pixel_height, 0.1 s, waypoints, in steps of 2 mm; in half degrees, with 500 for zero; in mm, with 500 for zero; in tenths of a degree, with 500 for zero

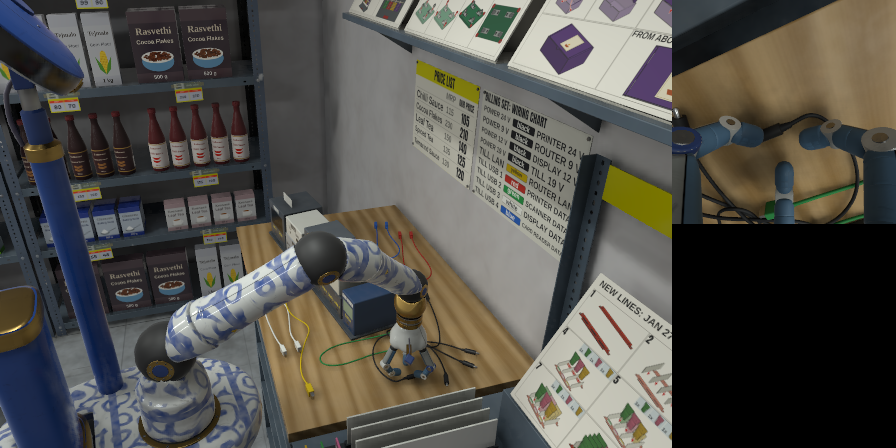R 157 926 989, 0 100 -1, -81 0 59, 35, tips 0 -29 132, 21 12 132, -21 12 133. Base. Camera 1790, -1 46 89, 100 2 0

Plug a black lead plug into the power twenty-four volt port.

R406365441500500500499t500502500i500500500m501499499 B500500500
